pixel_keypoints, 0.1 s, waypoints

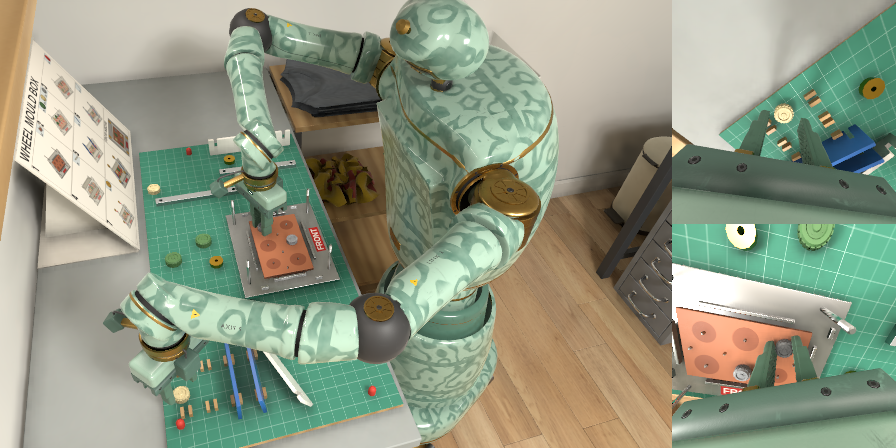R -154 3 1164, -6 71 70, -66 -55 50, 21. L -249 256 887, -6 70 71, 54 -57 62, 38. Base. Camera 867, 6 -71 -70

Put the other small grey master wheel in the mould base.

R424435501433511498419491503 L333677500356719500330760500 B500500501
